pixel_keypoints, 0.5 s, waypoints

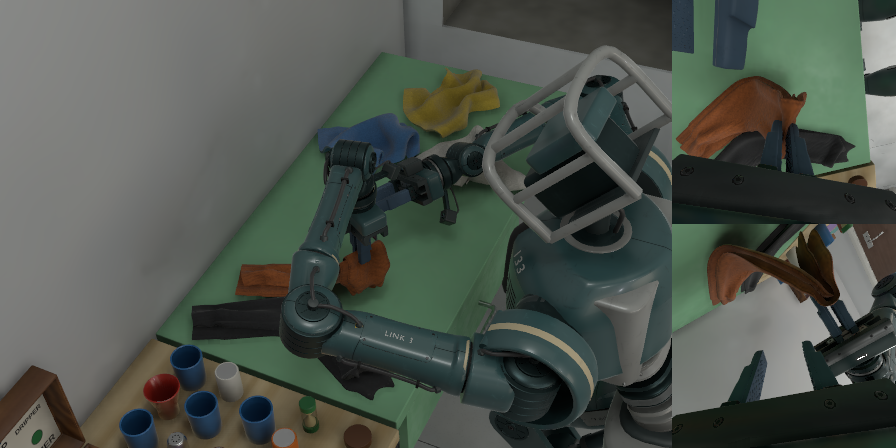R 62 -34 1863, -86 41 -32, 43 22 -87, 45. L 44 51 1798, 9 73 68, 53 55 -65, 7. Base. Camera 2174, -8 -72 -68

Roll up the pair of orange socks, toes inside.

R589431500 L501420499512504500504495498 B501500500
